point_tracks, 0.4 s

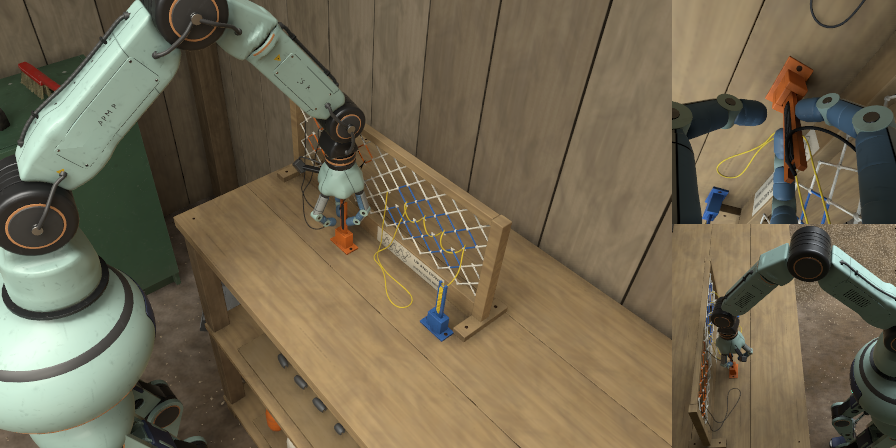R 12 -10 1258, 2 73 68, 80 -43 43, 24, tips 0 -23 134, 16 10 142, -15 9 142. Base. Camera 1742, -1 -74 -68
0: (339.7, 172.8, 1.176)
1: (332.3, 222.6, 1.249)
2: (348.9, 213.7, 1.268)
3: (0.000, -0.023, 0.134)
4: (0.016, 0.010, 0.142)
5: (-0.015, 0.009, 0.142)
base: (0.000, 0.000, 0.000)

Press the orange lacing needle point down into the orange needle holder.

0: (337.9, 157.5, 1.148)
1: (329.1, 210.1, 1.219)
2: (348.9, 199.8, 1.241)
3: (0.000, -0.027, 0.141)
4: (0.021, 0.013, 0.142)
5: (-0.019, 0.012, 0.141)
